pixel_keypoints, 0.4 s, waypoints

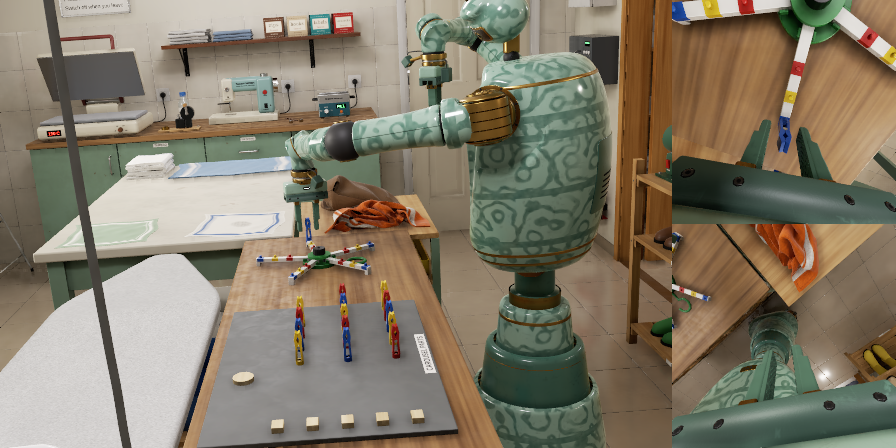R 268 -304 2046, 7 96 27, 44 -27 86, 21. L -74 5 2022, 6 97 25, -98 11 -19, 33. Base. Camera 598, -7 -96 -27

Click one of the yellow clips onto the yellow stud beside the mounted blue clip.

R596263500 L467425498 B500500500
